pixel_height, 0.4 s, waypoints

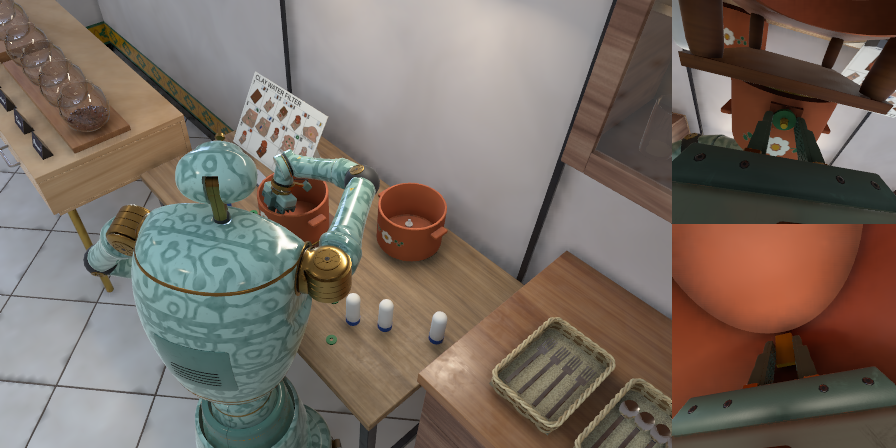R -211 1259 1226, -27 94 -22, 63 0 -78, 25. L -247 1284 1197, 77 -12 63, -63 0 77, 31. Base. Camera 1429, -1 72 70, 100 1 0

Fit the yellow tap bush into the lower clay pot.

R272222170500500500490 L260234145501500500513 B500500500
